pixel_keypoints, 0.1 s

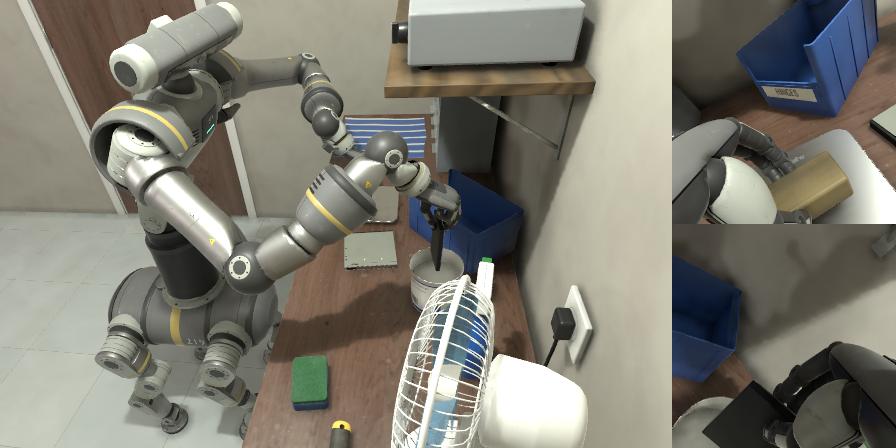R 199 0 869, 11 78 61, 99 -11 -3, 4, tips 12 30 104, 19 47 105, 3 46 105, -8 36 47, -18 35 43. L 81 -103 1245, 7 92 38, -100 5 8, 27, tips 12 -20 104, 19 -60 105, 5 -59 105, -8 -36 47, -18 -35 43. Camera 763, -8 -79 -61

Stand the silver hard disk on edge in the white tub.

R604420500597500500607498500t503522491i498490496m501488493r500500500l500500500 L526379504523444503534442505t502479494i500509498m500511496r500501500l500500500
